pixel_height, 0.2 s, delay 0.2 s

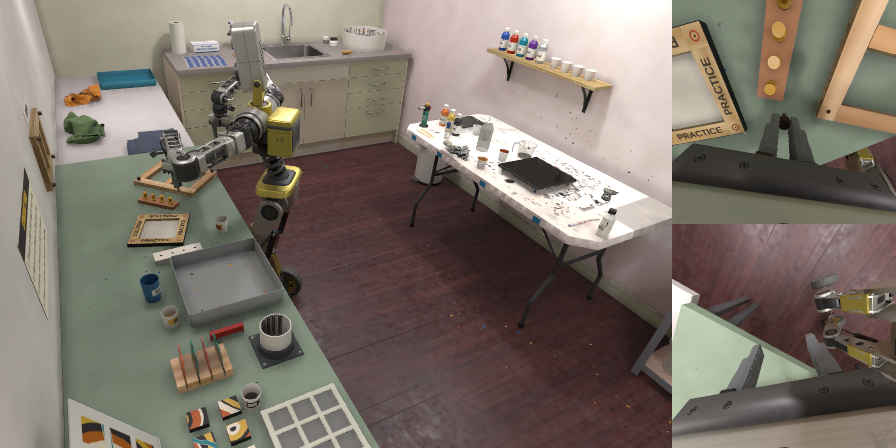R -515 986 2172, 0 100 -1, 95 0 -30, 60. L -606 996 1707, -1 100 -1, 29 1 96, 14. Base. Camera 1097, 3 56 83, 100 -6 0

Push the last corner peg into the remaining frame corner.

R221137111 L187179082501500500486 B500500500
